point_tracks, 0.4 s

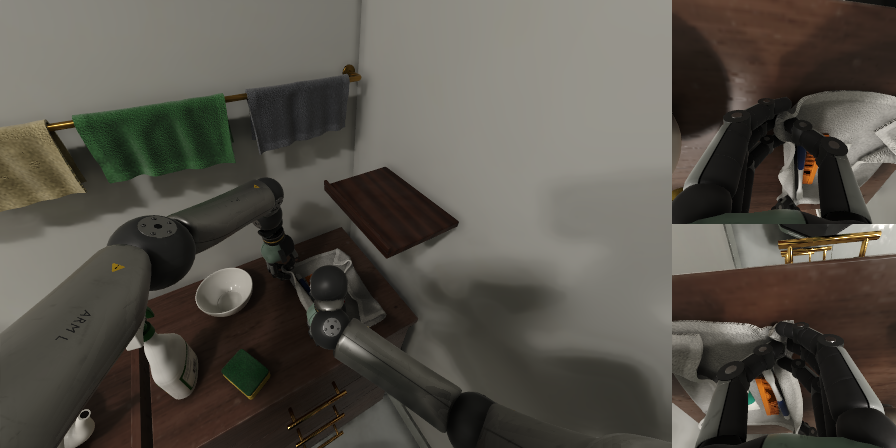R -24 279 710, -4 68 73, -88 33 -36, 2, tips 0 -10 145, 23 0 145, 0 9 147, -23 -3 145. L -155 141 841, 7 71 70, 87 -38 30, 1, tips 0 8 146, 23 -1 145, 0 -10 148, -23 -1 145. Base. Head -8 42. Camera 705, 0 -74 -67
0: (326.6, 309.9, 0.622)
1: (329.3, 329.0, 0.713)
2: (321.8, 332.9, 0.706)
3: (0.000, -0.010, 0.145)
4: (0.023, 0.000, 0.145)
5: (0.000, 0.009, 0.147)
6: (-0.023, -0.003, 0.145)
10: (275.7, 243.6, 0.757)
11: (287.6, 267.7, 0.844)
12: (281.2, 270.7, 0.838)
13: (0.000, 0.008, 0.146)
14: (0.023, -0.001, 0.145)
15: (0.000, -0.010, 0.148)
16: (-0.023, -0.001, 0.145)
base: (0.000, 0.000, 0.000)
head: (-0.140, 0.732)

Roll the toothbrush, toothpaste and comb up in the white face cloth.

0: (320.1, 315.9, 0.604)
1: (322.2, 332.2, 0.699)
2: (315.1, 335.9, 0.692)
3: (0.000, 0.001, 0.140)
4: (0.023, 0.000, 0.144)
5: (0.000, 0.000, 0.144)
6: (-0.023, -0.004, 0.144)
10: (270.4, 244.1, 0.751)
11: (281.9, 268.8, 0.838)
12: (275.7, 271.6, 0.832)
13: (0.000, -0.002, 0.141)
15: (0.000, -0.001, 0.145)
16: (-0.023, 0.000, 0.145)
